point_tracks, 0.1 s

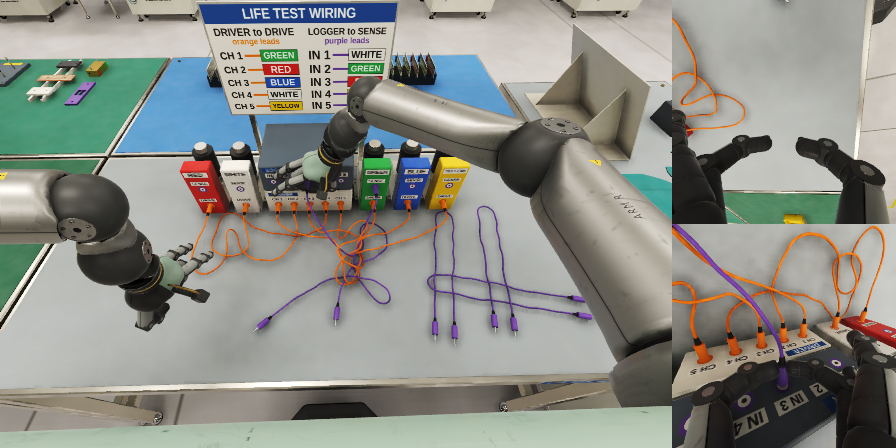R -77 -86 774, -43 42 80, -90 -16 -40, 6, tips 0 -14 129, 23 77 145, 0 9 130, -23 77 145. L -319 145 589, -17 45 87, -31 82 -48, 24, tips 0 21 129, 23 -102 129, 0 -20 131, -23 -103 129. Base. Head -2 53. Camera 693, 0 -60 -80
0: (323.7, 162.4, 0.678)
1: (309.6, 190.5, 0.779)
2: (300.2, 188.4, 0.769)
3: (0.000, -0.014, 0.129)
4: (0.023, 0.077, 0.145)
5: (0.000, 0.009, 0.130)
6: (-0.023, 0.077, 0.145)
10: (148.6, 279.6, 0.484)
11: (164.7, 308.0, 0.579)
12: (177.6, 287.1, 0.600)
13: (0.000, 0.021, 0.129)
14: (0.023, -0.102, 0.129)
15: (0.000, -0.020, 0.131)
16: (-0.023, -0.103, 0.129)
base: (0.000, 0.000, 0.000)
head: (-0.033, 0.927)

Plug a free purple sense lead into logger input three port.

0: (323.7, 159.2, 0.682)
1: (308.8, 187.0, 0.783)
2: (301.5, 185.6, 0.775)
3: (0.000, -0.001, 0.121)
5: (0.000, -0.011, 0.117)
6: (-0.023, 0.078, 0.145)
10: (148.7, 279.5, 0.484)
11: (164.8, 307.9, 0.579)
12: (177.6, 287.1, 0.600)
13: (0.000, 0.022, 0.129)
15: (0.000, -0.021, 0.130)
16: (-0.023, -0.102, 0.129)
